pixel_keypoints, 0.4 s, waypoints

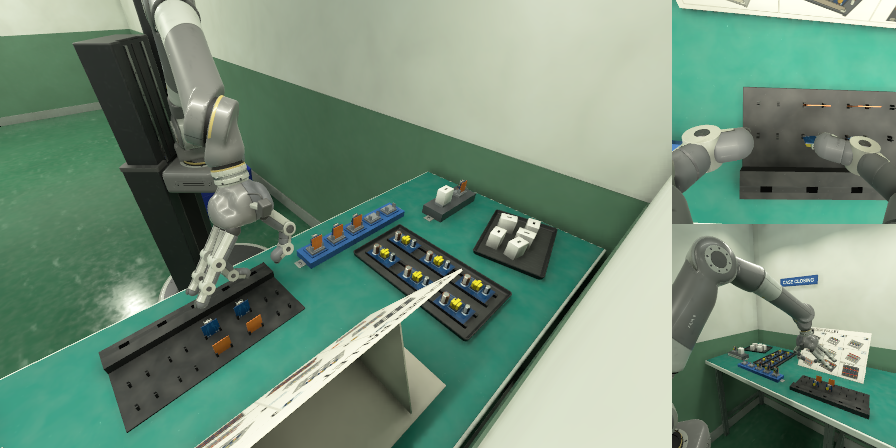R -145 86 599, 20 91 36, -75 38 -54, 48, tips 0 -36 158, 30 124 157, 0 34 160, -30 123 158. Base. Camera 564, 0 -80 -61

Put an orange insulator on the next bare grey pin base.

R358535403402609410363642397t500500500i500500500m500500500r500502499
